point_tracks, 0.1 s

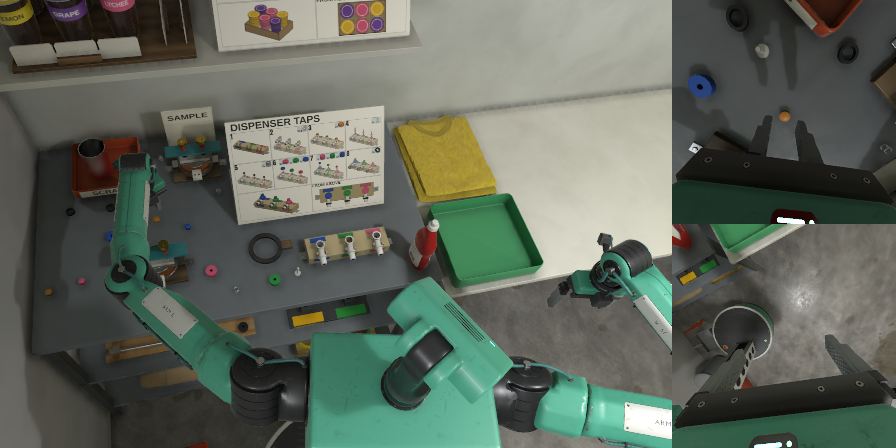R 560 183 1264, -10 52 85, 100 5 8, 110. L -547 -43 1608, -9 52 85, 73 -55 41, 32. Base. Camera 1453, 10 -52 -85
0: (602.3, 279.3, 1.162)
1: (548.8, 300.6, 1.258)
2: (602.3, 302.7, 1.269)
10: (141.7, 185.0, 1.506)
11: (157.9, 203.7, 1.619)
12: (142.5, 213.2, 1.597)
base: (0.000, 0.000, 0.000)

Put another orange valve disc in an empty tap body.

0: (602.2, 279.3, 1.162)
1: (548.7, 300.6, 1.258)
2: (602.3, 302.7, 1.269)
10: (142.0, 185.2, 1.506)
11: (158.2, 204.0, 1.619)
12: (142.8, 213.4, 1.597)
